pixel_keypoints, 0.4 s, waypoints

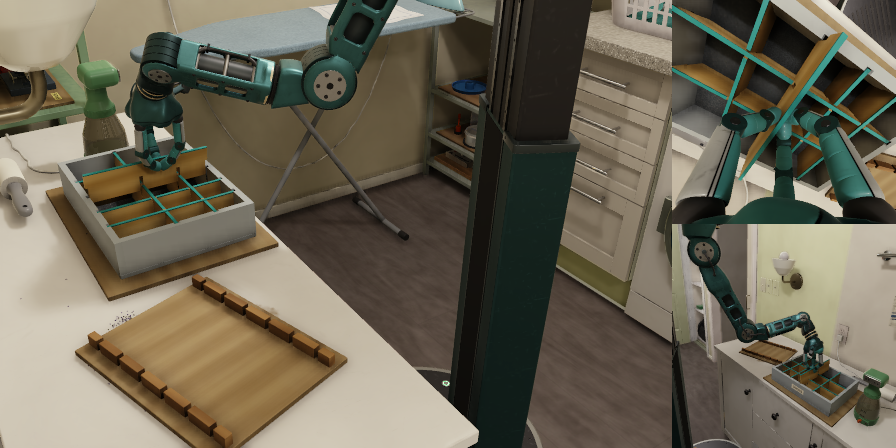R -327 -114 1314, -6 81 58, 54 52 -66, 0, tips 0 -12 152, 6 3 152, -6 3 151. Base. Camera 689, 0 -86 -51

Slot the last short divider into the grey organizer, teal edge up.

R319333508320412513330429501t499533476i485477484m519476480 B500500500
